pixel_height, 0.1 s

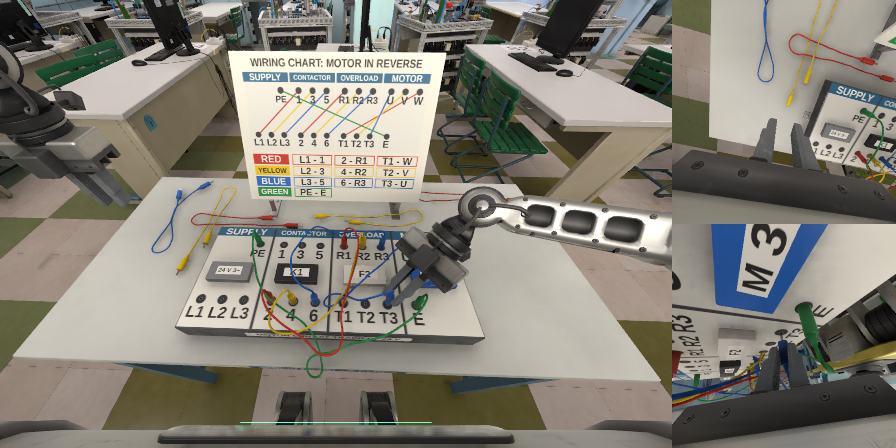R 108 405 167, -59 71 -39, 56 1 -83, 12. L -400 278 294, 0 100 -1, 100 0 0, 21. Base. Head 0 50. Camera 495, 0 77 64, 100 0 0

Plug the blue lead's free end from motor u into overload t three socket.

R392295083500500500494 L112197217 E499500
